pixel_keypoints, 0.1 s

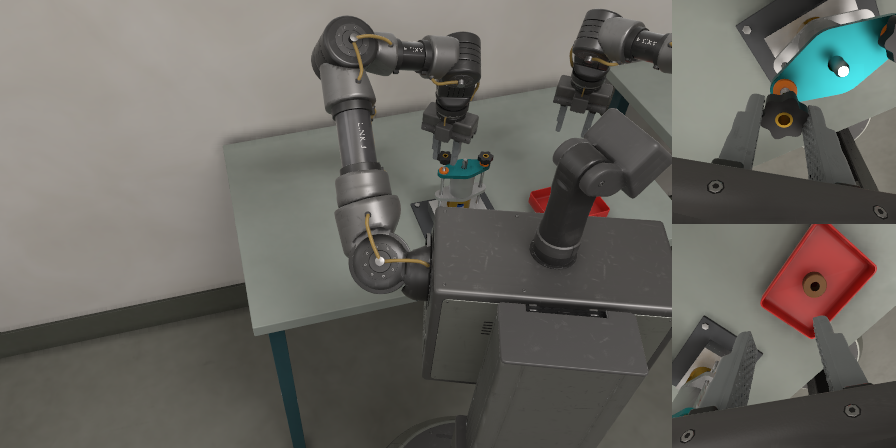R 546 -221 1435, 4 67 74, 91 29 -31, 46. L 248 -154 1405, 3 67 74, 87 35 -35, 31. Base. Camera 1172, -4 -67 -74

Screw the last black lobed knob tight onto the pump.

R746292500718351500747361500 L613338505616405505599396503
